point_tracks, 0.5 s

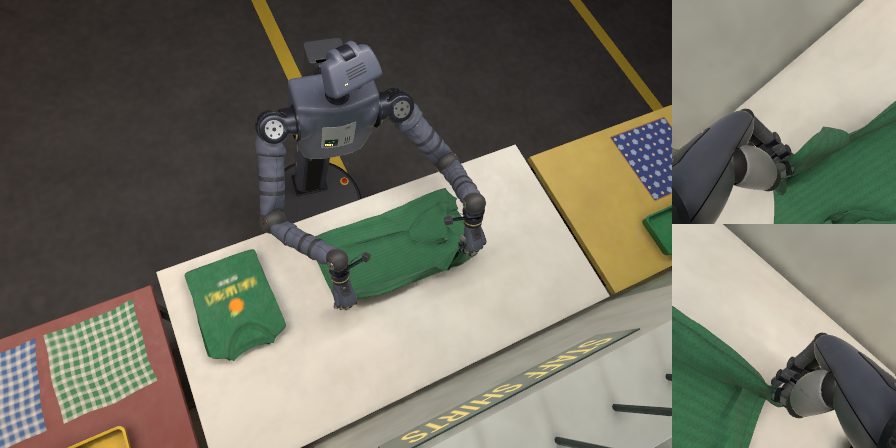R 36 271 1507, -11 34 93, 38 88 -28, 0, tips 15 36 125, 21 50 125, 3 49 125, -12 47 122, -28 49 109. L 466 91 1559, -12 32 94, -38 -89 26, 0, tips 13 -40 124, 20 -50 125, 4 -50 125, -12 -47 122, -27 -49 109. Base. Camera 1584, 11 -35 -93
0: (349.8, 292.1, 1.395)
1: (343.8, 295.8, 1.510)
2: (346.0, 301.0, 1.504)
3: (0.015, 0.036, 0.125)
4: (0.021, 0.050, 0.125)
5: (0.003, 0.049, 0.125)
6: (-0.012, 0.047, 0.122)
7: (-0.028, 0.049, 0.109)
10: (474.4, 238.2, 1.447)
11: (459.1, 245.1, 1.562)
12: (461.6, 250.0, 1.557)
13: (0.013, -0.040, 0.124)
14: (0.020, -0.050, 0.125)
15: (0.004, -0.050, 0.125)
16: (-0.012, -0.047, 0.122)
17: (-0.027, -0.049, 0.109)
base: (0.000, 0.000, 0.000)

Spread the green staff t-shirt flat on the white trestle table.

0: (346.4, 285.1, 1.404)
1: (340.6, 288.9, 1.519)
2: (342.8, 294.1, 1.514)
3: (0.020, 0.074, 0.106)
4: (0.019, 0.029, 0.116)
5: (0.005, 0.039, 0.120)
6: (-0.012, 0.046, 0.122)
10: (466.8, 226.1, 1.463)
11: (451.5, 231.9, 1.579)
12: (453.7, 236.8, 1.575)
13: (0.020, -0.075, 0.106)
14: (0.019, -0.030, 0.116)
15: (0.005, -0.040, 0.120)
16: (-0.012, -0.046, 0.122)
